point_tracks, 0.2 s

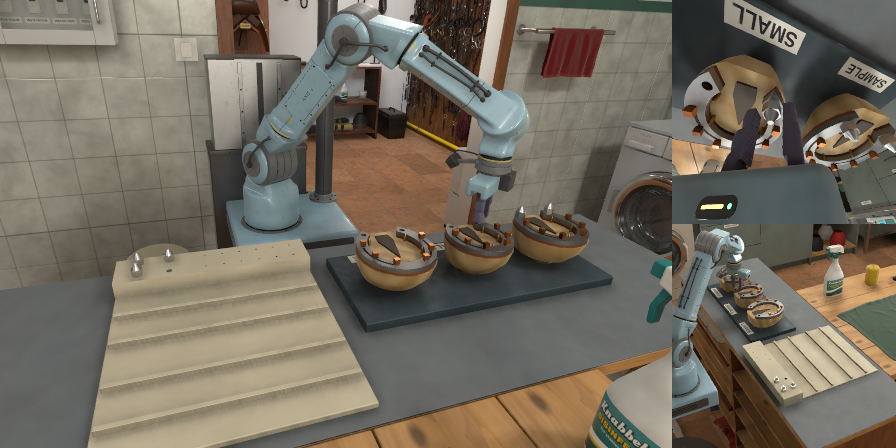R 306 -26 915, -4 89 45, 60 -34 73, 28. Base. Camera 486, 3 -90 -44
0: (494.5, 154.6, 0.861)
1: (478.7, 214.1, 0.897)
2: (486.8, 206.9, 0.932)
base: (0.000, 0.000, 0.000)

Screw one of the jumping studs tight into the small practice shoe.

0: (491.1, 154.3, 0.862)
1: (481.2, 214.8, 0.895)
2: (478.4, 205.3, 0.937)
